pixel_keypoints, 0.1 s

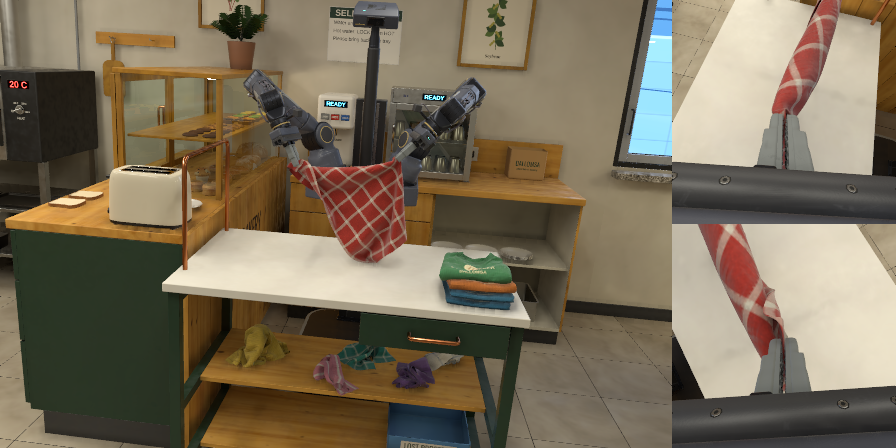R -133 -207 1994, 38 93 -1, -51 20 -84, 3. L 208 -218 1931, -75 65 13, -7 -27 96, 3. Base. Camera 1452, 6 -96 -27

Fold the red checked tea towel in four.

R446365497462414498456415494 L590369497560405498563408493 B500500500
